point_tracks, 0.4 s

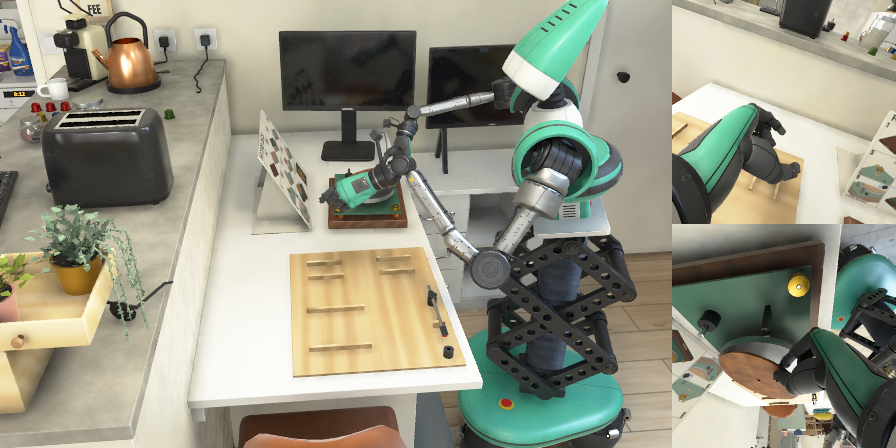R 151 -181 2158, -66 52 -54, 31 85 43, 0, tips 17 39 124, 17 52 125, 6 45 63, -11 43 56, -22 42 51. L -9 -73 1736, -46 27 85, 79 -31 53, 32, tips 15 -15 125, 15 -79 125, 6 -44 74, -10 -40 66, -22 -39 60. Base. Camera 1034, -2 -87 -49
0: (402.6, 151.6, 2.223)
1: (379.8, 165.4, 2.154)
2: (381.4, 170.8, 2.163)
3: (0.017, 0.039, 0.124)
4: (0.017, 0.052, 0.125)
5: (0.006, 0.045, 0.063)
6: (-0.011, 0.043, 0.056)
7: (-0.022, 0.042, 0.051)
10: (353.4, 180.8, 1.634)
11: (339.4, 192.8, 1.750)
12: (324.0, 198.4, 1.722)
13: (0.015, -0.015, 0.125)
14: (0.015, -0.079, 0.125)
15: (0.006, -0.044, 0.074)
16: (-0.010, -0.040, 0.066)
17: (-0.022, -0.039, 0.060)
base: (0.000, 0.000, 0.000)

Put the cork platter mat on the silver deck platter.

0: (403.7, 154.6, 2.226)
1: (380.9, 167.5, 2.155)
2: (381.7, 172.8, 2.165)
3: (0.023, 0.072, 0.107)
4: (0.023, 0.025, 0.110)
6: (-0.011, 0.043, 0.055)
10: (353.4, 180.8, 1.634)
11: (339.4, 192.8, 1.750)
12: (324.0, 198.5, 1.722)
13: (0.015, -0.014, 0.125)
17: (-0.021, -0.039, 0.060)
